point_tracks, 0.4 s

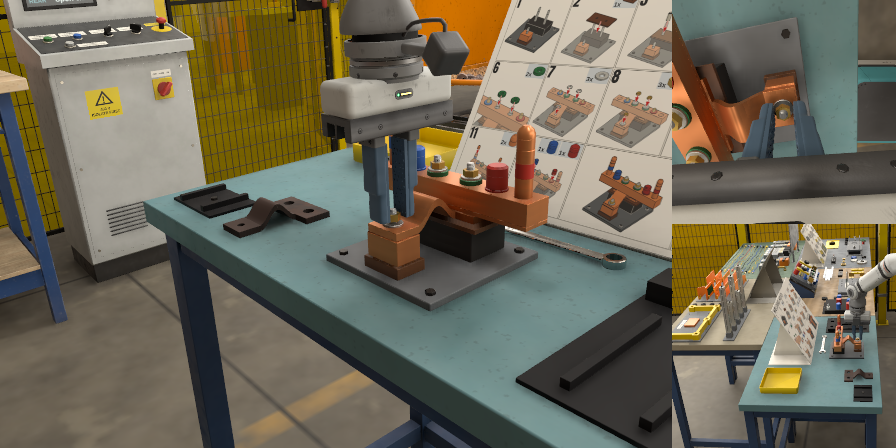R 52 -17 577, 7 93 36, -85 25 -47, 17. Base. Camera 1120, -6 -93 -36
0: (385.4, 74.4, 0.534)
1: (406.4, 200.2, 0.586)
2: (374.7, 209.5, 0.568)
base: (0.000, 0.000, 0.000)

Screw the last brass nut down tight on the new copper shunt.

0: (385.2, 74.9, 0.534)
1: (399.0, 202.7, 0.582)
2: (381.9, 207.7, 0.572)
